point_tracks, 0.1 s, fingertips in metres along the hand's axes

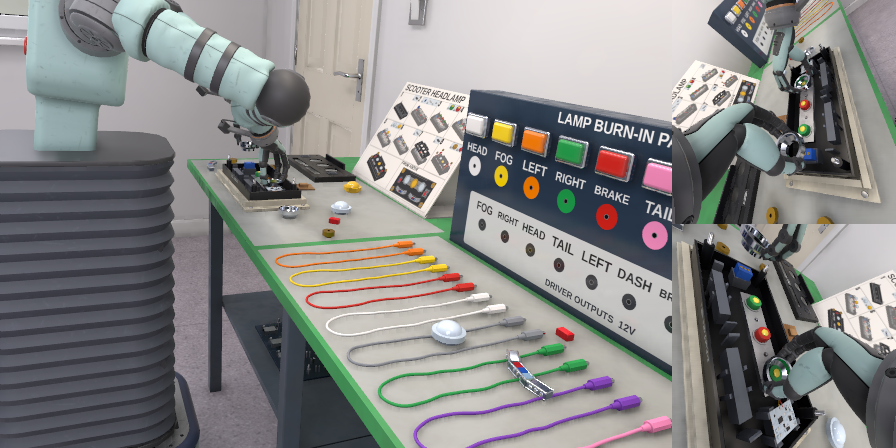R -151 -104 1359, -7 95 31, 50 -24 83, 38, tips 13 14 105, 18 64 105, 4 66 105. L -229 -209 1484, -7 95 31, -84 -23 50, 38, tips 13 -14 105, 18 -64 105, 3 -66 105. Base. Camera 381, 7 -95 -31
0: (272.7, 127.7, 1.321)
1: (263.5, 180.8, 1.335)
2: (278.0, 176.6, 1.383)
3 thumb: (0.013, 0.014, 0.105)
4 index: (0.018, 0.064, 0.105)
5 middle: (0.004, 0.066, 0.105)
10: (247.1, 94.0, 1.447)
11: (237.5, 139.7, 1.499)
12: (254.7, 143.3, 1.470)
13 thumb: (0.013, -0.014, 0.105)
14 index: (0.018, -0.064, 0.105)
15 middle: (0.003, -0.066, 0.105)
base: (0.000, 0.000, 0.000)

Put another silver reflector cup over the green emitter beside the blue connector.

0: (272.7, 127.9, 1.322)
1: (263.9, 180.9, 1.336)
2: (277.7, 176.8, 1.382)
3 thumb: (0.013, 0.013, 0.105)
4 index: (0.018, 0.065, 0.105)
5 middle: (0.004, 0.067, 0.105)
10: (247.1, 94.0, 1.446)
11: (239.7, 140.2, 1.495)
12: (252.5, 142.8, 1.473)
13 thumb: (0.014, -0.032, 0.101)
14 index: (0.017, -0.053, 0.103)
15 middle: (0.004, -0.059, 0.104)
